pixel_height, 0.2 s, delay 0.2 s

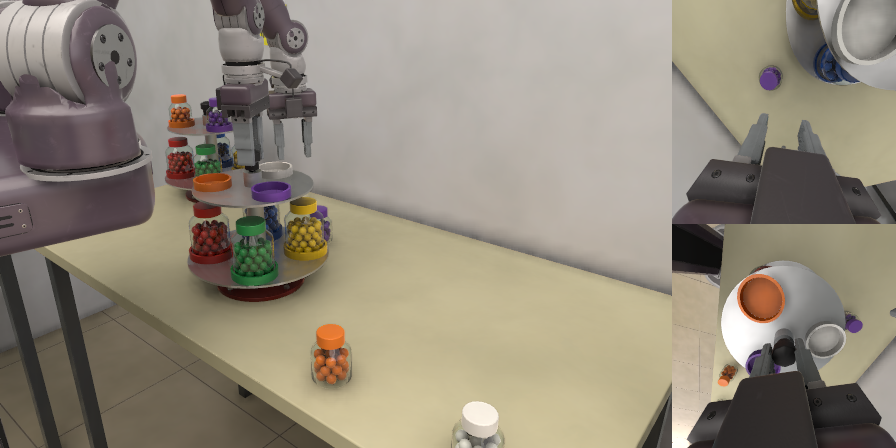R -151 253 935, 0 100 0, 22 0 98, 31. L -92 299 1129, 1 100 0, -98 1 -22, 44. Base. Camera 493, -1 38 93, 100 2 0

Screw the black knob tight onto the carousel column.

R250154240501602501494 L293150194 B500500500
